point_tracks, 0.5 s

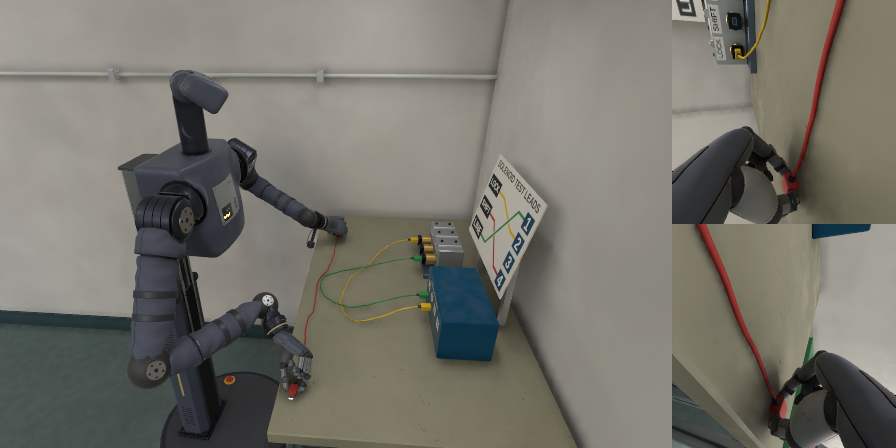R -106 416 1029, -10 94 -32, 99 6 -12, 8, tips 15 29 124, 15 62 126, 6 43 74, -10 40 66, -21 39 60. L 14 44 1744, 12 24 96, -99 -6 14, 7, tips 15 -30 124, 16 -60 125, 6 -44 72, -10 -40 64, -21 -39 58. Base. Camera 856, 0 -89 -46
0: (299.3, 337.2, 1.067)
1: (288.0, 385.1, 1.031)
2: (298.9, 386.3, 1.027)
3: (0.015, 0.029, 0.124)
4: (0.015, 0.062, 0.126)
5: (0.006, 0.043, 0.074)
6: (-0.010, 0.040, 0.066)
7: (-0.021, 0.039, 0.060)
10: (334.9, 226.7, 1.628)
11: (335.1, 232.8, 1.746)
12: (341.3, 233.3, 1.742)
13: (0.015, -0.030, 0.124)
14: (0.016, -0.060, 0.125)
15: (0.006, -0.044, 0.072)
16: (-0.010, -0.040, 0.064)
17: (-0.021, -0.039, 0.058)
base: (0.000, 0.000, 0.000)

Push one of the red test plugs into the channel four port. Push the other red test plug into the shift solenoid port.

0: (313.0, 328.1, 1.053)
1: (306.6, 377.0, 1.015)
2: (314.5, 377.3, 1.014)
3: (0.016, 0.037, 0.123)
4: (0.017, 0.056, 0.124)
5: (0.006, 0.044, 0.069)
6: (-0.010, 0.040, 0.060)
7: (-0.020, 0.039, 0.054)
10: (342.4, 220.5, 1.609)
11: (344.7, 227.3, 1.726)
12: (349.3, 227.8, 1.721)
13: (0.017, -0.049, 0.118)
14: (0.019, -0.043, 0.119)
15: (0.006, -0.044, 0.066)
16: (-0.010, -0.040, 0.058)
17: (-0.021, -0.039, 0.054)
